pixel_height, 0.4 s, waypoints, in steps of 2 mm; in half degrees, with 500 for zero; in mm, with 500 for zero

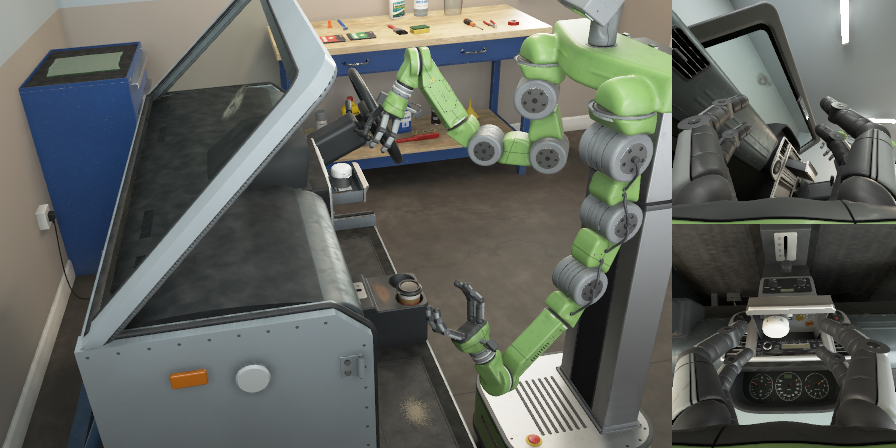R 75 742 1819, -50 86 -9, 17 0 -99, 79, tips 19 -48 146, 18 48 147, -18 47 147, -18 -48 147. L 217 938 1289, -50 -85 17, 77 -34 54, 80, tips 18 48 146, 18 -48 147, -18 -48 146, -18 48 146. Camera 1429, -3 49 87, 100 5 0

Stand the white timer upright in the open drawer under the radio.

R374139343500500500501t500500500i500500500m500500500r500500500 L447298245500500500501t500500500i500500500m500500500r500500500
